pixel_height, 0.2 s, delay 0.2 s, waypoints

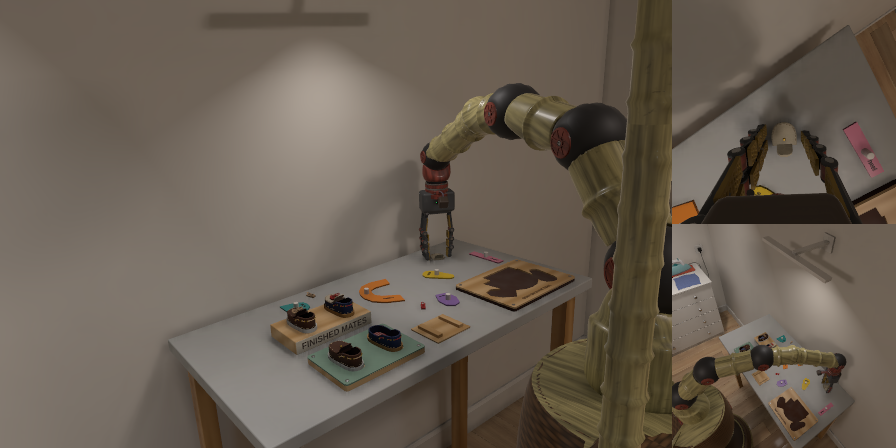R 259 535 1424, 0 100 -1, 100 0 8, 54. Base. Camera 559, -2 29 96, 100 7 0

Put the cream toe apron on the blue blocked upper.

R436250023500499500492 B500500500
